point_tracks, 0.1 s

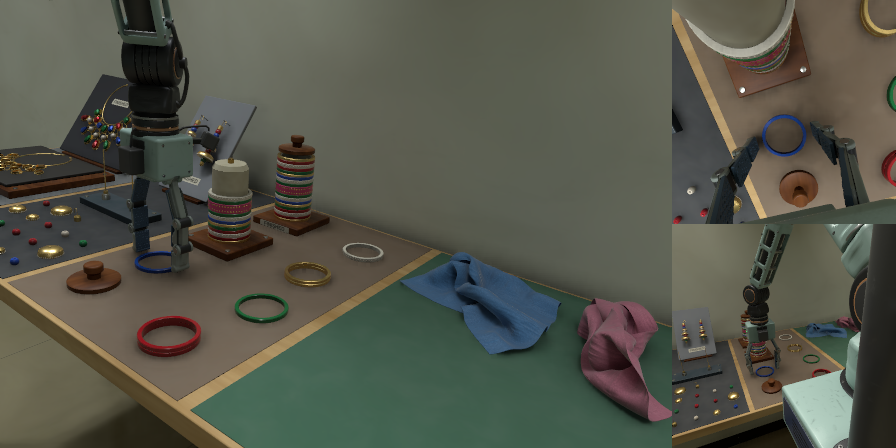R -272 40 799, -8 94 33, 78 27 -56, 90. Base. Camera 355, 9 -94 -34
0: (156.4, 173.3, 0.759)
1: (138.8, 238.6, 0.829)
2: (180.6, 259.7, 0.768)
base: (0.000, 0.000, 0.000)

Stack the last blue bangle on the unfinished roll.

0: (156.1, 175.8, 0.759)
1: (138.9, 240.9, 0.830)
2: (180.5, 262.1, 0.769)
